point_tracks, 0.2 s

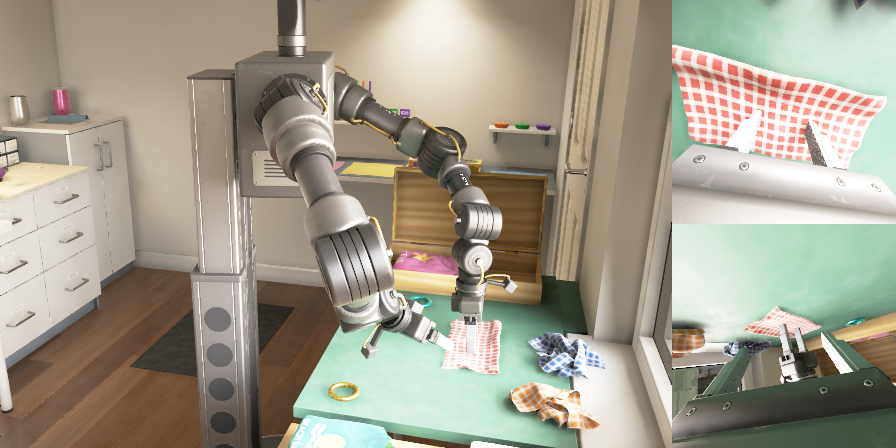R 189 234 1392, 57 42 71, -69 -22 69, 100. L 314 269 1543, 7 96 29, -25 30 -92, 62. Base. Camera 742, 1 -95 -31
0: (396.9, 316.9, 1.307)
1: (449.2, 345.7, 1.351)
2: (404.0, 326.1, 1.433)
10: (470.8, 291.4, 1.508)
11: (470.1, 347.9, 1.505)
12: (472.3, 331.7, 1.581)
base: (0.000, 0.000, 0.000)

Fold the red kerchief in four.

0: (397.1, 316.9, 1.307)
1: (449.4, 345.8, 1.351)
2: (404.1, 326.1, 1.433)
10: (470.7, 292.1, 1.510)
11: (469.9, 348.5, 1.506)
12: (472.1, 332.4, 1.582)
